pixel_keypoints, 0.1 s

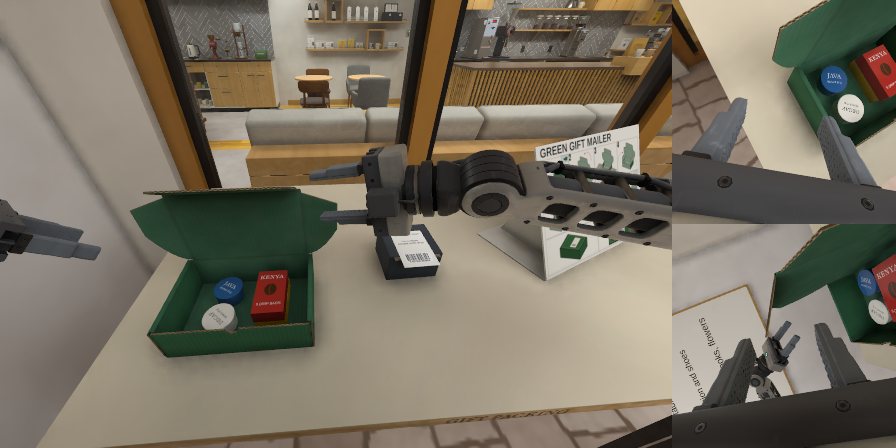R -17 -41 375, -91 2 41, 21 88 43, 55. L -393 29 386, 38 31 87, 82 32 -47, 66. Base. Head -18 37. Camera 453, 0 -80 -60

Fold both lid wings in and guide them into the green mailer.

R573445520484426502499489524 L120471516245535483237496510 B500500500 E500500
